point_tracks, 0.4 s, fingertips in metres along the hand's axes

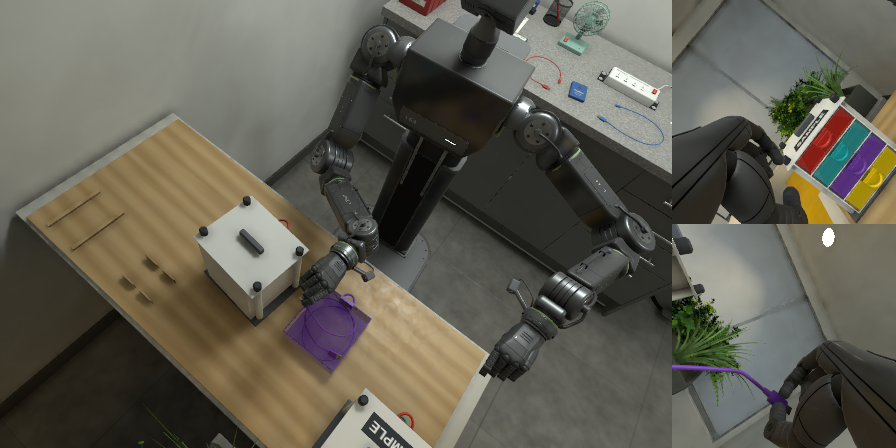R -69 158 812, -78 62 8, 0 13 -99, 2, tips 15 27 91, 15 46 93, 6 38 53, -9 36 47, -18 35 42. L 283 276 765, -41 77 48, 63 -15 77, 15, tips 14 -20 90, 14 -59 92, 6 -37 62, -8 -34 55, -18 -33 50. Base. Camera 1010, 14 -50 -85
0: (347.4, 265.4, 0.802)
1: (300.9, 300.0, 0.823)
2: (300.0, 303.5, 0.801)
3 thumb: (0.015, 0.027, 0.091)
4 index: (0.015, 0.046, 0.093)
5 middle: (0.006, 0.038, 0.053)
6 ring: (-0.009, 0.036, 0.047)
7 little: (-0.018, 0.035, 0.042)
10: (524.8, 327.4, 0.707)
11: (487.6, 364.8, 0.778)
12: (481.3, 372.6, 0.751)
13 thumb: (0.014, -0.020, 0.090)
14 index: (0.014, -0.059, 0.092)
15 middle: (0.006, -0.037, 0.062)
16 ring: (-0.008, -0.034, 0.055)
17 little: (-0.018, -0.033, 0.050)
base: (0.000, 0.000, 0.000)

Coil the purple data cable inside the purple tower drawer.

0: (332.1, 293.0, 0.766)
1: (279.2, 316.4, 0.797)
2: (278.0, 322.5, 0.778)
3 thumb: (0.017, 0.048, 0.079)
4 index: (0.021, 0.026, 0.074)
10: (524.9, 327.3, 0.707)
11: (487.6, 364.7, 0.778)
12: (481.3, 372.4, 0.751)
14 index: (0.014, -0.059, 0.091)
16 ring: (-0.008, -0.034, 0.056)
